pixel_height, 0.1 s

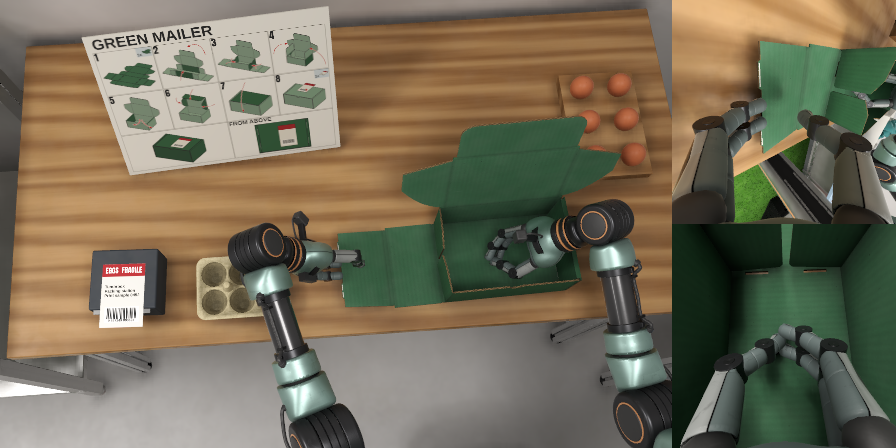R 301 1299 325, -59 81 -5, -11 -2 99, 0, tips 0 -6 144, 12 2 146, -12 1 143. L 20 1270 302, 62 78 7, 78 -62 9, 34, tips 0 24 146, 12 -27 148, -12 -27 148. Base. Camera 1322, 0 96 29, 100 0 0

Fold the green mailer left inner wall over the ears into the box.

R495259012498500499500t500501500i500500500m500501502 L353262068501500495483t500500500i500509498m500510498 B500500500
